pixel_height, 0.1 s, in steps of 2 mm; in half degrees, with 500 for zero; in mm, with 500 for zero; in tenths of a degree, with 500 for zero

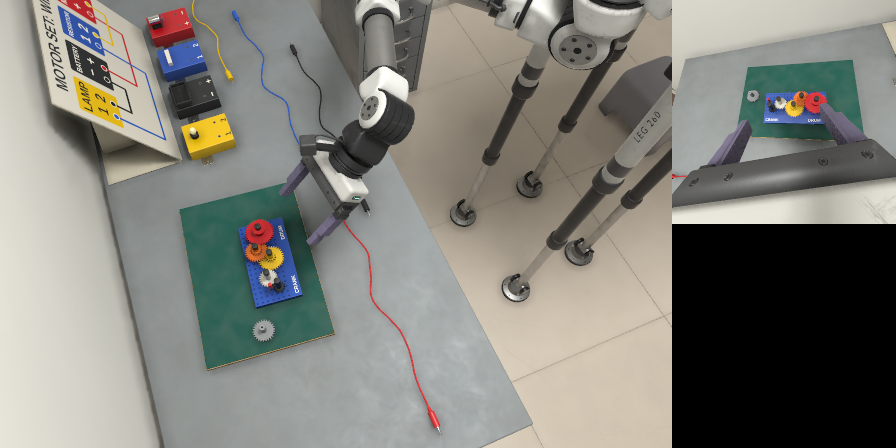R -73 781 409, -61 72 -34, -48 1 88, 95. Base. Camera 1756, -2 89 45, 100 2 0

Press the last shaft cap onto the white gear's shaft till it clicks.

done
